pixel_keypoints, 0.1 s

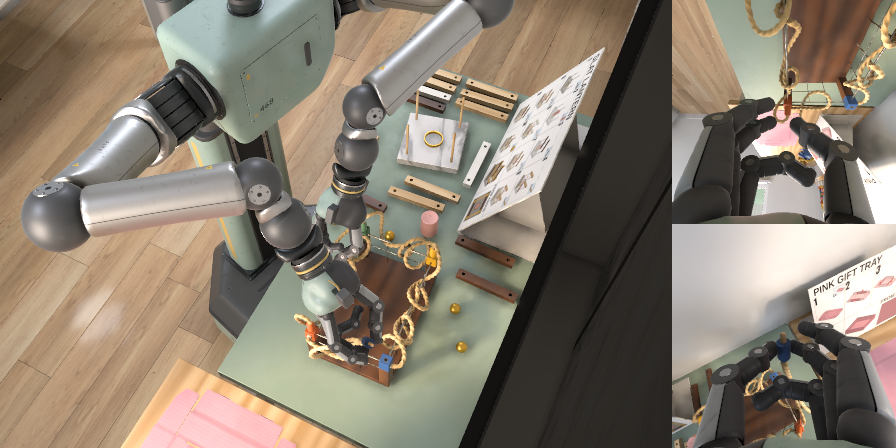R 48 184 1131, 53 80 30, -77 59 -23, 9, tips 0 -15 145, 23 24 147, 0 12 147, -23 -21 97. L -7 55 1379, -18 79 58, 85 43 -32, 14, tips 0 16 145, 23 -19 146, 0 -16 146, -23 22 97. Base. Camera 1442, -6 -52 -85

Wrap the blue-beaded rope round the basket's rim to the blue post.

R490585489537668488527680490t500504499i500500499m500493497r500500501 L507466500504549499487535501t500500500i500500500m500500500r500500501 B500500500
